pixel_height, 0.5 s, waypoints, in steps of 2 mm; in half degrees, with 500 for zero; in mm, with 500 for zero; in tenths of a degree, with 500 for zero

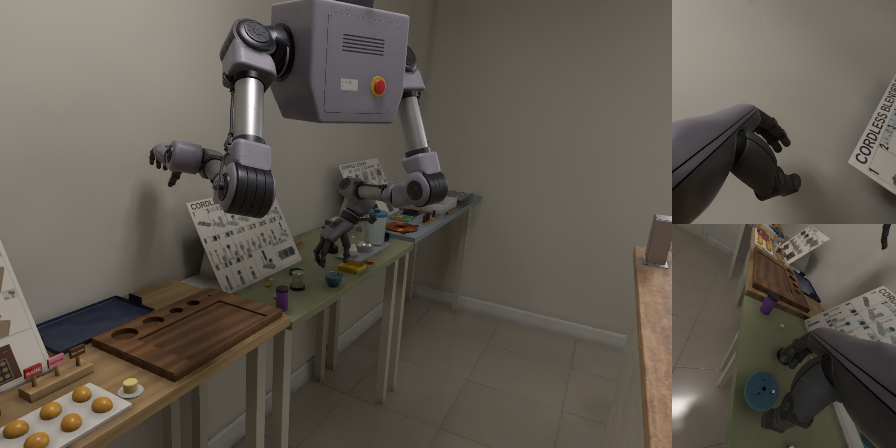R 22 530 1533, 0 100 0, -86 0 -51, 72, tips 15 3 125, 24 90 126, 5 90 125, -11 40 66, -27 38 59. L -446 248 1374, -40 74 54, 28 66 -70, 40, tips 15 -19 124, 23 -74 125, 5 -75 125, -13 -75 122, -34 -75 109. Base. Camera 1393, 1 26 97, 100 -6 0

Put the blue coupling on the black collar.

R333271414500500500499t500500500i500500500m500498500r500500500l500500500 L169174572500500500499t500500500i500500500m500501500r500500500l500500500 B500500500
